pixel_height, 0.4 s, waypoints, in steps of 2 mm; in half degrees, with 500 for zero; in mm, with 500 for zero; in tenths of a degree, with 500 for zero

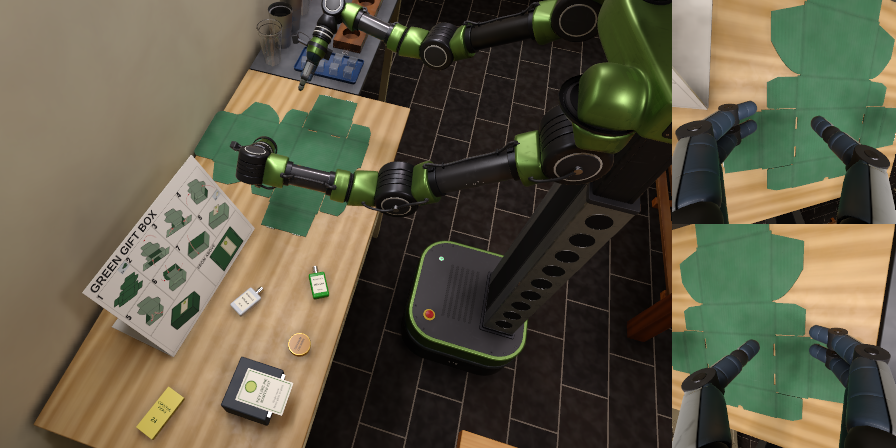R -71 1079 1205, -36 92 -18, 19 26 95, 55, tips 0 -36 146, 12 36 146, -12 36 146. L -181 1079 844, -16 93 33, 33 -27 90, 59, tips 0 39 145, 12 -38 146, -12 -38 146. Base. Camera 2089, 2 85 52, 100 -3 0

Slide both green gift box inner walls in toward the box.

R304095472500500500501t500500500i500500500m500500500 L263181472500500500501t500501500i500500500m500500500 B500500500
